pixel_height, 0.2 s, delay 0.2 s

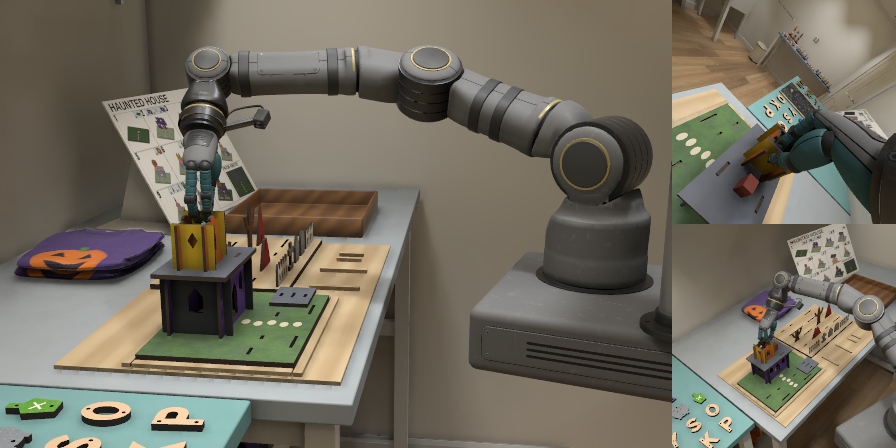R -176 247 1087, 2 99 -11, -10 -11 -99, 0, tips 13 32 105, 18 45 106, 3 45 105. Base. Camera 415, 0 23 97, 100 1 0

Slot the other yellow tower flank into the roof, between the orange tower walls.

R205219159500500500501t500499500i500501500m500501500
